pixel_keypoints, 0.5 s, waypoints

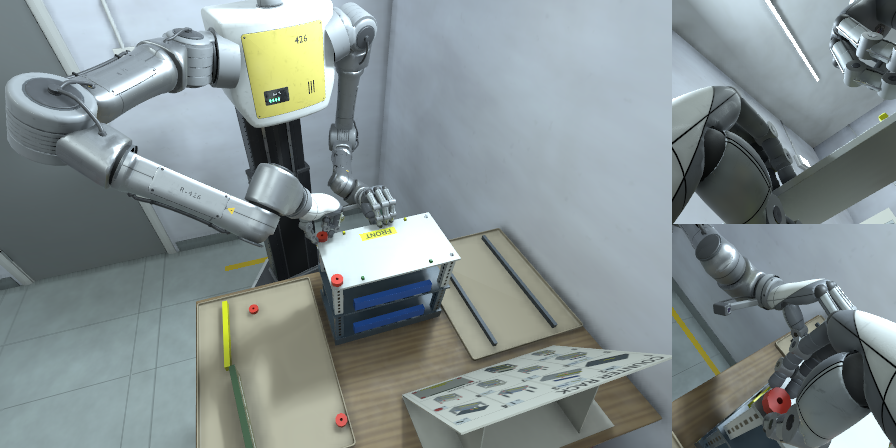R -34 23 817, 2 71 70, 78 -45 44, 23, tips 15 31 134, 26 69 135, 6 70 135, -11 47 60. L 115 1 844, 28 74 -61, 0 64 77, 25, tips 11 -2 133, 22 -42 120, 5 -43 116, -11 -42 112. Base. Camera 871, -2 -71 -71

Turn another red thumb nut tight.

R483453499487524488484500511t500495500i499506500m500506500r500496510 L530449500546507497547492504t500501500i500501500m500500500r500503504 B500500500
